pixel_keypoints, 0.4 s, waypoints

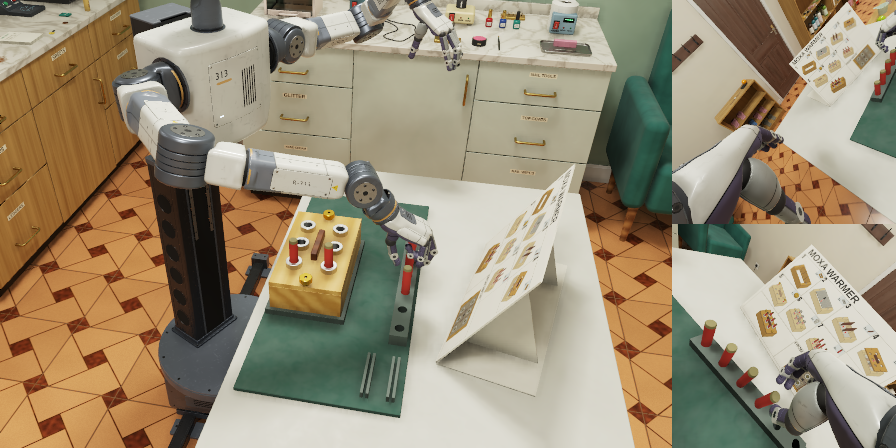R 147 73 1325, -1 81 58, 100 -3 6, 29, tips 15 25 124, 24 68 125, 6 69 125, -10 40 66, -21 39 59. L 244 -419 1655, -2 81 58, -78 -37 50, 96, tips 15 12 123, 21 -106 124, 4 -106 125, -13 -107 122, -28 -104 102. Base. Camera 1810, 2 -81 -58

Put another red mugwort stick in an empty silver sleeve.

R574495511557566510582565511t500499500i500500500r500500500l500500500 L598184500 B500500500
